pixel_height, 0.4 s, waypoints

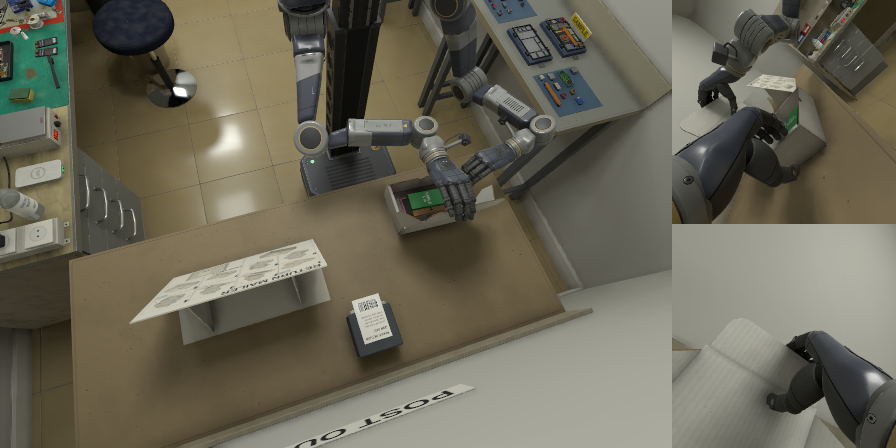R 333 755 317, 21 52 -82, 13 -85 -51, 62, tips 15 7 124, 21 84 126, 4 85 125, -13 85 122, -28 89 109. L 445 914 500, -37 84 -39, 85 48 22, 50, tips 15 -14 124, 21 -80 126, 4 -80 125, -13 -80 122, -27 -82 109. Base. Camera 983, 3 94 35, 100 -3 0

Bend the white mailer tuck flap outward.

R455214207485500496495t500505501i500499500m500500500r500500500l500498500 L467178067500500499499t500500500i500503500m500500500r500500500l500500500 B500500500
